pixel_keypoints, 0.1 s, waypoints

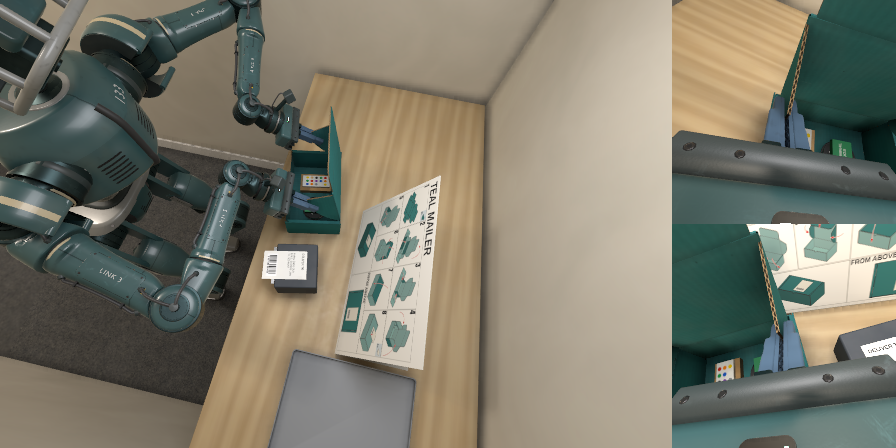R -59 -46 808, 83 29 48, -10 91 -39, 2. L -50 -242 892, 83 22 51, 1 91 -40, 2. Base. Camera 1655, 4 -40 -92

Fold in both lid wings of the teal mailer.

R424460552469473519469481523 L437365548479382522479376518 B500500500
